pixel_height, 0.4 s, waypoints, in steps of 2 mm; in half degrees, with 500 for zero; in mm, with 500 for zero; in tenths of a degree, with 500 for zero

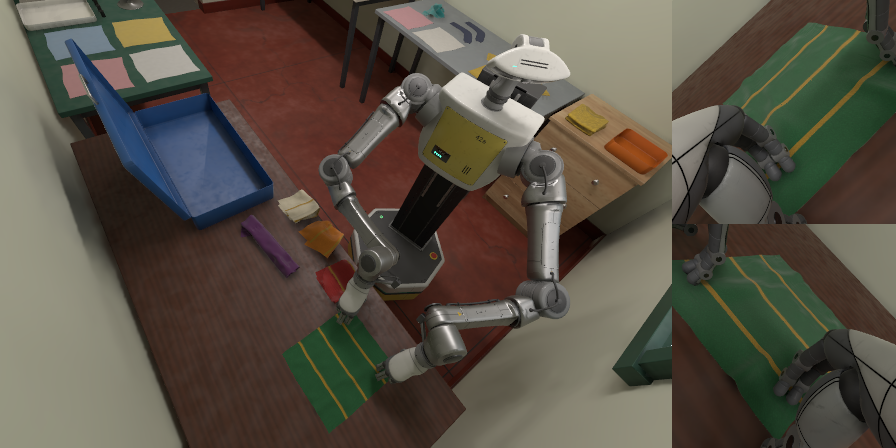R 184 976 288, 6 99 9, -55 10 -83, 42, tips 14 22 134, 25 80 135, 7 80 135, -11 43 71. L 306 977 124, 9 99 4, 89 -10 44, 42, tips 14 -22 134, 26 -79 135, 7 -80 135, -11 -43 71. Base. Camera 1776, 12 84 53, 99 -14 0

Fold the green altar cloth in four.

R357304398499500500500t500500500i501500500r500500500 L398358399500500500501t500499500i500499500m500500500r500500500 B500500500
